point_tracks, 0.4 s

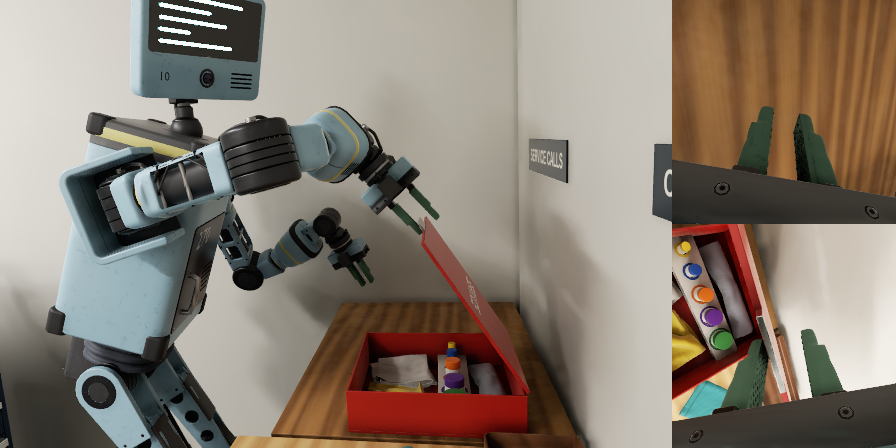R 172 -6 1006, 70 72 0, 70 -68 -24, 31. L 89 165 1541, 55 81 19, 78 -41 -48, 20. Base. Camera 1285, -6 -99 -16
0: (381.1, 175.3, 1.006)
1: (414.9, 229.0, 1.012)
2: (434.4, 211.1, 1.000)
10: (343.0, 246.1, 1.517)
11: (370.6, 276.5, 1.531)
12: (359.7, 281.3, 1.550)
base: (0.000, 0.000, 0.000)

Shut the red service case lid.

0: (365.9, 187.3, 1.016)
1: (400.7, 239.5, 1.021)
2: (418.5, 222.7, 1.010)
10: (343.0, 246.1, 1.517)
11: (370.7, 276.5, 1.531)
12: (359.7, 281.3, 1.550)
